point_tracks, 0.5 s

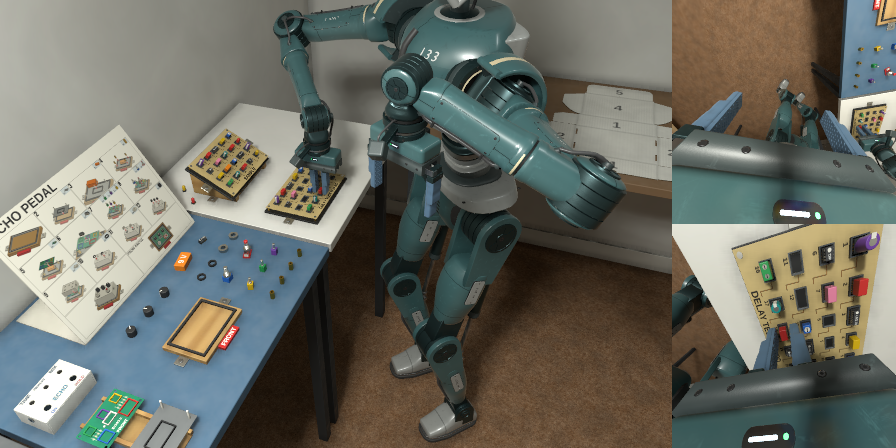R -41 -95 1555, 4 76 65, -92 -22 31, 17. L 112 -51 994, 4 77 64, -69 -44 57, 110. Base. Camera 1817, -4 -76 -65
0: (316.7, 148.7, 1.478)
1: (326.1, 188.4, 1.550)
2: (313.1, 185.6, 1.561)
10: (404.0, 130.8, 0.917)
11: (373.6, 177.1, 1.031)
12: (431.8, 209.1, 0.957)
base: (0.000, 0.000, 0.000)

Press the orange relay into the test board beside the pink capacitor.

0: (316.3, 143.9, 1.471)
1: (326.3, 184.1, 1.542)
2: (312.5, 181.2, 1.555)
10: (403.9, 130.9, 0.917)
11: (373.5, 177.1, 1.032)
12: (431.7, 209.2, 0.957)
